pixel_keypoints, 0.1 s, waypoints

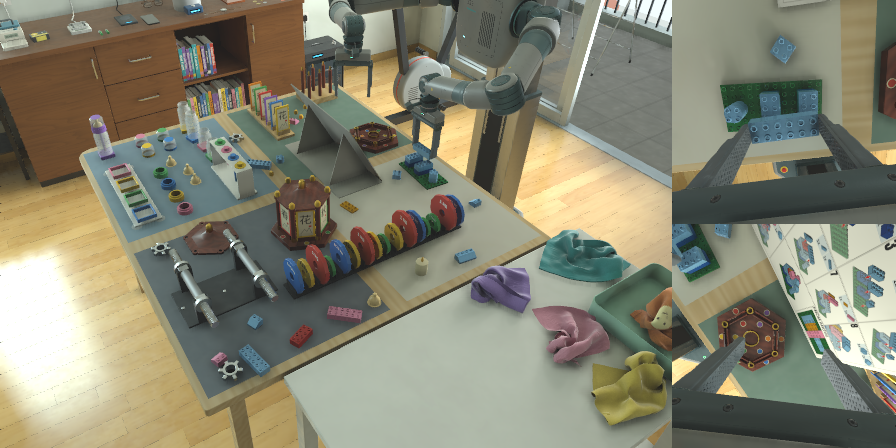R 63 -502 2183, 1 77 64, -100 -4 6, 112. L 331 -283 2138, 1 77 63, -54 -53 65, 95. Base. Camera 2024, 0 -77 -64

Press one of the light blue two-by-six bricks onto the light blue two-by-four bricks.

R516259500533304500498303500 L589348509578379508594398510 B500500499
